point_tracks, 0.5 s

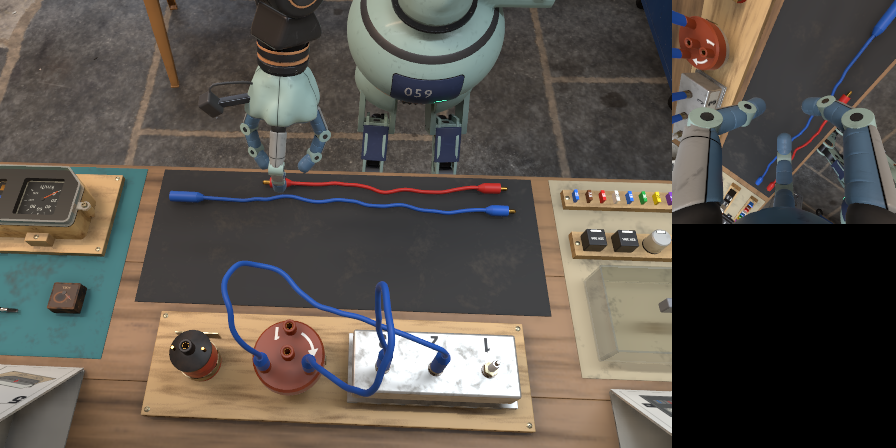R -72 -75 709, -7 73 68, 6 -68 73, 45, tips 0 -31 146, 26 15 147, -26 16 146. Base. Camera 772, -1 -46 -89
0: (282.0, 86.7, 0.627)
1: (278.5, 182.1, 0.685)
2: (284.9, 153.3, 0.733)
3: (0.000, -0.031, 0.146)
4: (0.026, 0.015, 0.147)
5: (-0.026, 0.016, 0.146)
base: (0.000, 0.000, 0.000)

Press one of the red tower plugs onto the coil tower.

0: (277.4, 105.2, 0.739)
1: (274.4, 174.7, 0.823)
2: (278.6, 143.1, 0.858)
4: (0.026, 0.015, 0.146)
5: (-0.027, 0.016, 0.146)
base: (0.000, 0.000, 0.001)
